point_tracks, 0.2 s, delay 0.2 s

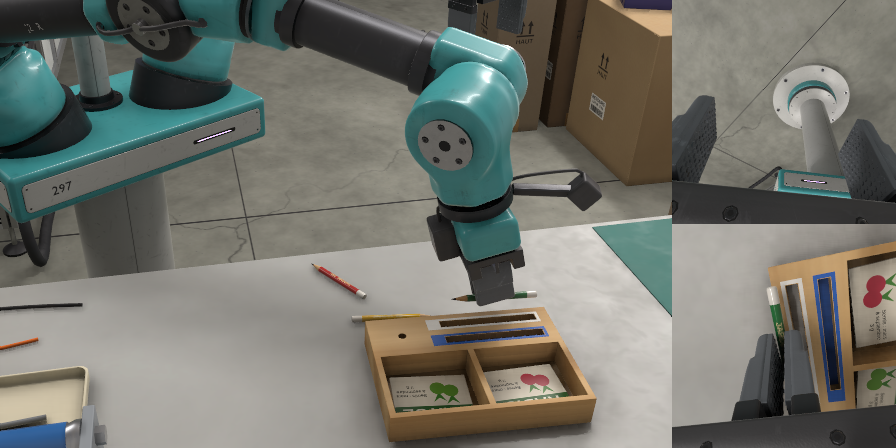R 158 62 802, 25 81 53, 12 52 -84, 6. L 208 -268 1094, 0 85 53, -74 35 -57, 94. Camera 540, 0 -85 -53
0: (472.0, 186.1, 0.738)
1: (486.9, 277.1, 0.813)
2: (494.4, 292.3, 0.791)
10: (494.9, -60.9, 1.031)
11: (458.2, 38.1, 1.062)
12: (510.7, 20.8, 1.127)

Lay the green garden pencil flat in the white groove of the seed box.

0: (465.4, 207.1, 0.734)
1: (480.9, 296.3, 0.810)
2: (488.5, 312.2, 0.788)
10: (494.9, -61.0, 1.031)
11: (458.2, 38.1, 1.062)
12: (510.6, 20.8, 1.127)
